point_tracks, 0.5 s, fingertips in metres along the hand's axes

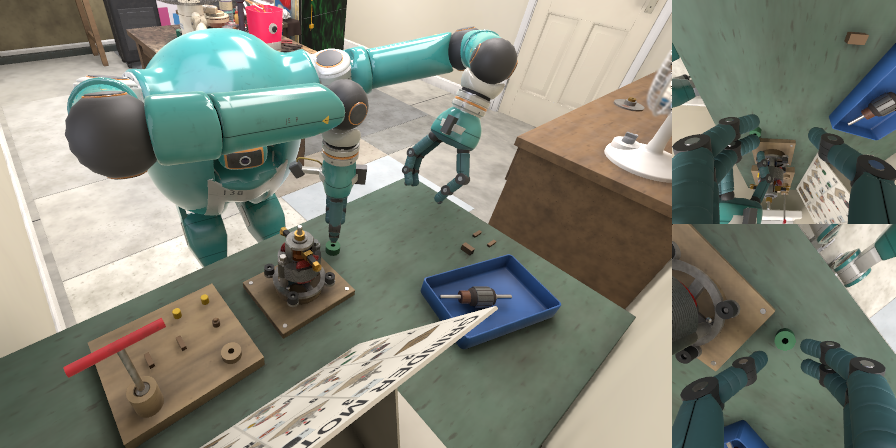R -2 3 706, -6 76 65, 4 -65 76, 33, tips 0 -25 145, 12 24 146, -12 25 146. L 172 -71 712, -38 85 37, 64 53 -56, 49, tips 0 34 146, 12 -33 147, -12 -33 147. Base. Camera 526, 7 -76 -65
0: (337.9, 170.3, 0.628)
1: (333.1, 234.2, 0.686)
2: (334.4, 215.8, 0.726)
3 thumb: (0.000, -0.025, 0.145)
4 index: (0.012, 0.024, 0.146)
5 middle: (-0.012, 0.025, 0.146)
10: (457.7, 125.5, 0.668)
11: (440.3, 194.3, 0.692)
12: (412.1, 177.0, 0.731)
13 thumb: (0.000, 0.034, 0.146)
14 index: (0.012, -0.033, 0.147)
15 middle: (-0.012, -0.033, 0.147)
base: (0.000, 0.000, 0.000)

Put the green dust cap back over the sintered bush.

0: (336.1, 191.1, 0.654)
1: (331.5, 251.6, 0.710)
2: (333.0, 231.7, 0.753)
3 thumb: (0.000, -0.027, 0.145)
4 index: (0.012, 0.026, 0.146)
5 middle: (-0.012, 0.025, 0.147)
10: (457.7, 125.6, 0.668)
11: (440.5, 194.5, 0.692)
12: (411.9, 177.0, 0.731)
